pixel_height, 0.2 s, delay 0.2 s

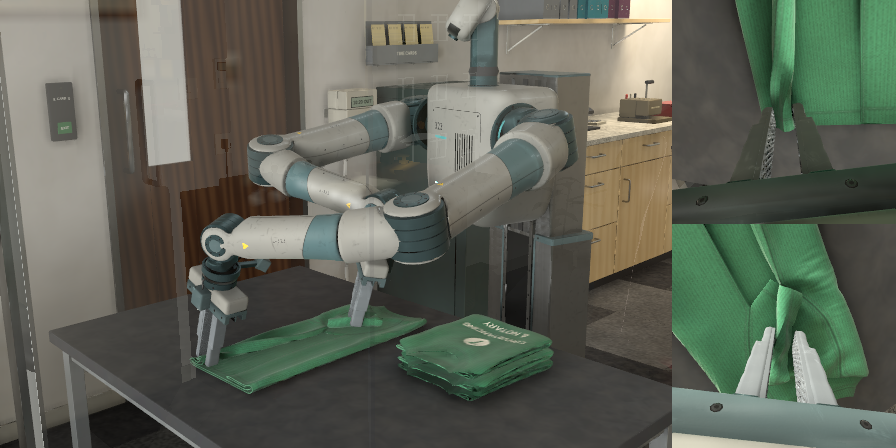R 31 576 1555, -22 94 25, -11 -27 96, 21. L -255 585 1387, -22 95 24, 63 32 -71, 22. Base. Camera 610, 0 23 97, 100 2 0

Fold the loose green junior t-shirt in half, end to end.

R355316034495500496504 L207353026495500496504 B500500500
